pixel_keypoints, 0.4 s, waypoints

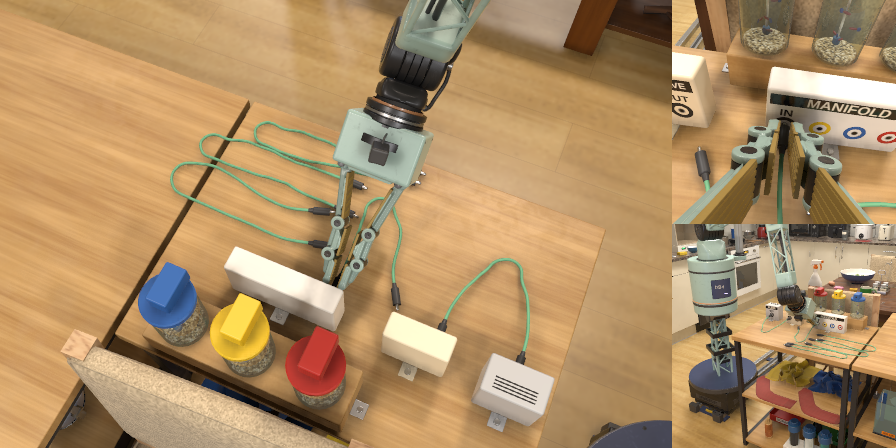R 7 72 1066, -31 91 26, -91 -37 20, 11. Base. Camera 1795, -3 -44 -90

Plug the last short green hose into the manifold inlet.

R524476500504589497492582495 B500500500
